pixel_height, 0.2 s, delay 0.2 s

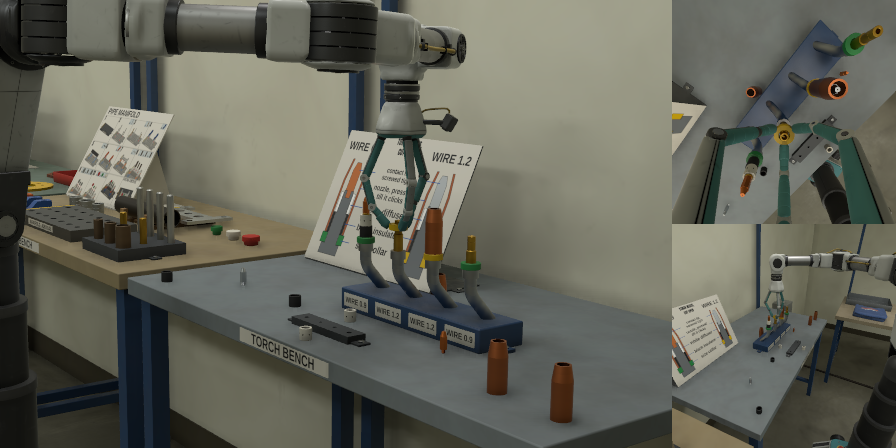R 108 309 1842, -1 100 -3, -70 -3 -71, 26, tips 0 -19 198, 17 10 199, -17 10 199. Base. Camera 482, 0 17 99, 100 -1 0

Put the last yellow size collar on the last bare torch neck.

R398240142500500500485t500513496i479487491m520489492 B500500500
